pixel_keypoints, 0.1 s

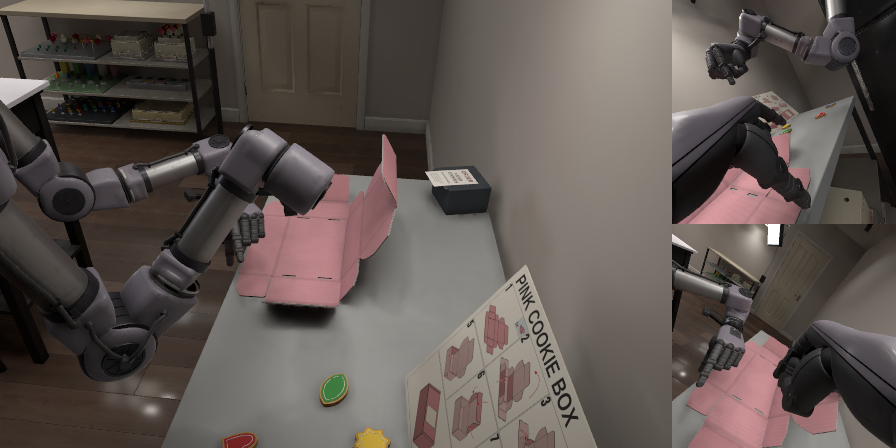R -74 -29 895, -9 58 81, 3 -81 58, 0, tips 21 44 80, 20 47 124, 5 44 74, -11 40 66, -27 38 59. L -197 68 1039, 10 99 -11, -45 15 88, 69, tips 15 11 123, 26 -103 125, 5 -43 74, -11 -40 66, -27 -38 60. Base. Camera 1506, 2 -83 -56

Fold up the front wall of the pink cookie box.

R465419511463490514463476513t500500500i500500500m500500500r500500500l500500500 L398458508397547509411544521t500491501i499506500m500501500r500500500l500501500 B500500500
